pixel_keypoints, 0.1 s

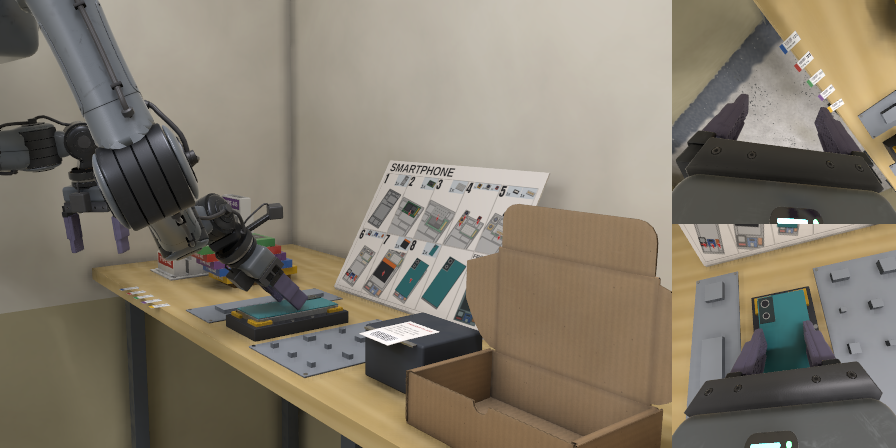R -82 124 1227, 59 63 51, 57 13 -81, 52. L -463 43 1387, 8 97 25, 96 0 -29, 94. Base. Camera 1180, 0 -99 -15

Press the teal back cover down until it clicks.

R405552499440609499461622498 L254442500289531500239531500 B500500500
